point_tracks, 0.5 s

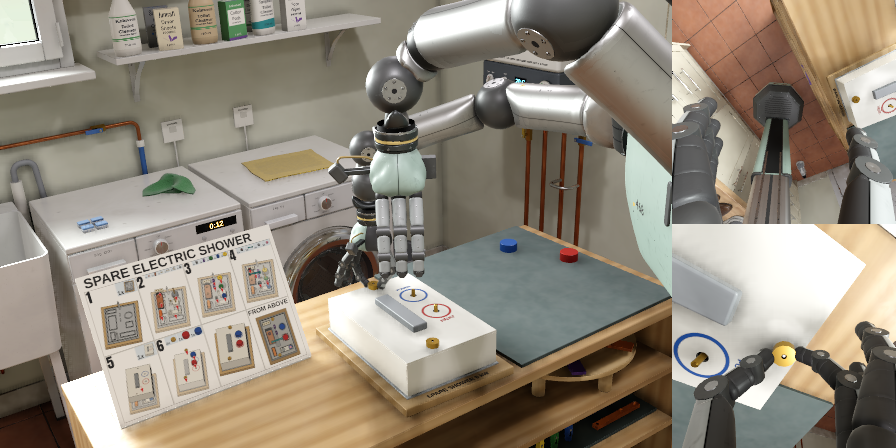R 84 128 1726, 6 92 39, -89 -13 44, 18, tips 0 -19 144, 23 77 145, 0 17 146, -23 78 145. L 94 29 1124, 7 92 38, 5 -38 92, 126, tips 0 76 145, 23 -74 147, 0 -74 147, -23 -74 147. Base. Camera 903, -6 -92 -38
0: (370.2, 231.3, 1.680)
1: (380.3, 281.8, 1.718)
2: (364.8, 279.1, 1.735)
3: (0.000, -0.019, 0.144)
4: (0.023, 0.077, 0.145)
5: (0.000, 0.017, 0.146)
6: (-0.023, 0.078, 0.145)
10: (396.4, 164.4, 1.078)
11: (398.2, 223.5, 1.191)
12: (400.7, 264.7, 1.056)
13: (0.000, 0.076, 0.145)
14: (0.023, -0.074, 0.147)
15: (0.000, -0.074, 0.147)
16: (-0.023, -0.074, 0.147)
base: (0.000, 0.000, 0.000)

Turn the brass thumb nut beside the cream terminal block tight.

0: (369.8, 231.5, 1.680)
1: (382.1, 282.5, 1.715)
2: (362.5, 278.9, 1.737)
3: (0.000, -0.026, 0.144)
4: (0.023, 0.083, 0.142)
5: (0.000, 0.024, 0.147)
6: (-0.023, 0.084, 0.142)
10: (396.2, 164.5, 1.078)
11: (398.1, 223.5, 1.191)
12: (400.6, 264.7, 1.057)
